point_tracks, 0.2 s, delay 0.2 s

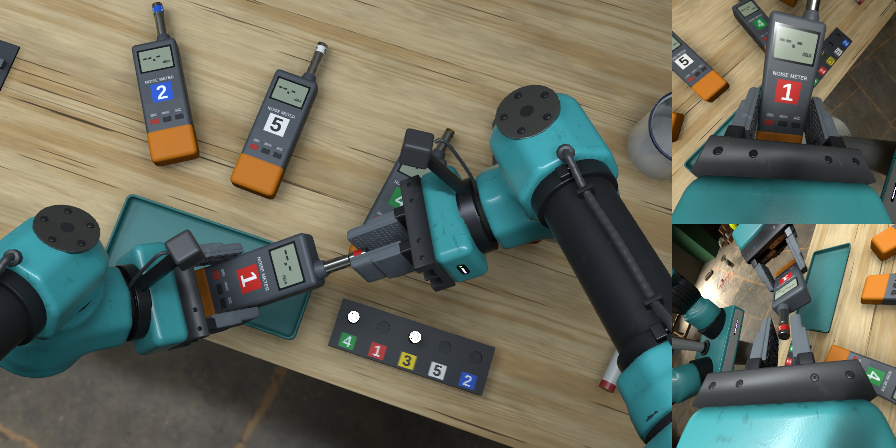R 31 28 755, -88 32 34, -9 -83 55, 19. L -104 61 796, 78 -9 62, 27 94 -19, 55. Camera 920, 0 -21 -98
0: (487.8, 210.5, 0.714)
1: (369.7, 270.2, 0.744)
2: (365.1, 235.0, 0.766)
10: (116.5, 303.2, 0.721)
11: (239.8, 321.0, 0.789)
12: (221.7, 249.0, 0.803)

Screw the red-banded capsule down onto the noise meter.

0: (487.8, 210.9, 0.714)
1: (375.5, 270.5, 0.759)
2: (359.1, 234.1, 0.751)
10: (116.1, 303.2, 0.721)
11: (238.3, 316.1, 0.789)
12: (222.6, 253.7, 0.802)
